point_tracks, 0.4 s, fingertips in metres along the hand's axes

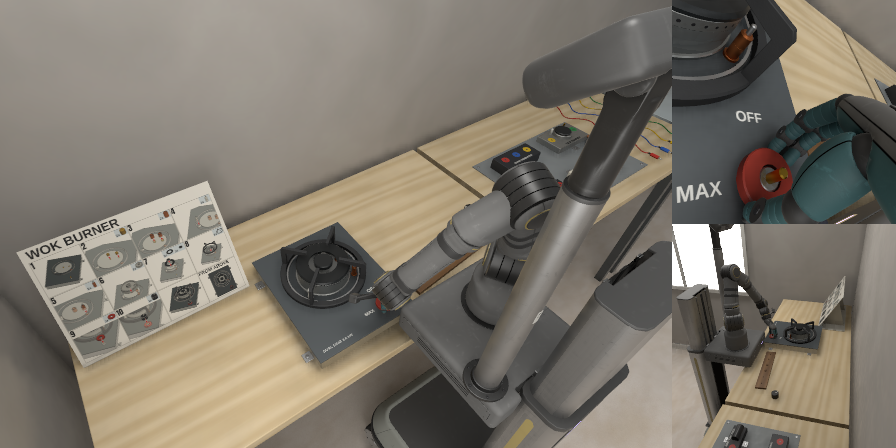R 121 183 1059, 1 69 72, 20 -71 68, 39, tips 12 8 105, 21 60 106, 5 60 105. Base. Camera 938, -1 -71 -71
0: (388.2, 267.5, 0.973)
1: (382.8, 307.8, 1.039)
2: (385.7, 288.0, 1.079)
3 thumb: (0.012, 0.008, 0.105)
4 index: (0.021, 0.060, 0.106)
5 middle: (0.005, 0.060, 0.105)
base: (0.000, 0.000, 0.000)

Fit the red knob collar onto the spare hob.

0: (388.1, 268.3, 0.975)
1: (383.2, 305.8, 1.047)
2: (385.4, 291.0, 1.077)
3 thumb: (0.013, 0.024, 0.103)
4 index: (0.019, 0.054, 0.104)
5 middle: (0.005, 0.053, 0.103)
